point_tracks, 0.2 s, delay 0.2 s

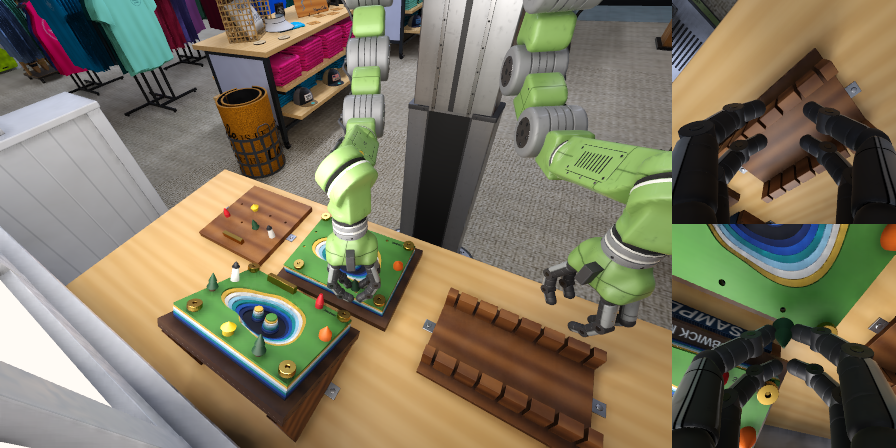R 38 132 605, 9 81 58, 99 -3 -11, 11, tips 19 -14 146, 18 14 147, -18 10 145, -18 -9 145. L 394 140 500, 9 69 71, 26 68 -69, 34, tips 18 25 147, 18 -25 147, -18 -24 146, -18 24 146. Base. Camera 622, -10 -70 -71
0: (350.5, 242.6, 0.535)
1: (346.2, 288.6, 0.607)
2: (361.8, 288.6, 0.603)
3: (0.019, -0.014, 0.146)
4: (0.018, 0.014, 0.147)
5: (-0.018, 0.010, 0.145)
6: (-0.018, -0.009, 0.145)
10: (613.2, 264.2, 0.414)
11: (585.6, 321.8, 0.481)
12: (559.8, 293.7, 0.518)
13: (0.018, 0.025, 0.147)
14: (0.018, -0.025, 0.147)
15: (-0.018, -0.024, 0.146)
16: (-0.018, 0.024, 0.146)
base: (0.000, 0.000, 0.000)

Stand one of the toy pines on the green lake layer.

0: (349.9, 242.1, 0.537)
1: (348.5, 288.0, 0.608)
2: (358.5, 288.0, 0.605)
3: (0.019, -0.010, 0.145)
4: (0.018, 0.009, 0.145)
5: (-0.018, 0.009, 0.145)
10: (613.2, 264.2, 0.414)
11: (585.6, 321.7, 0.481)
12: (559.9, 293.8, 0.518)
13: (0.019, 0.025, 0.146)
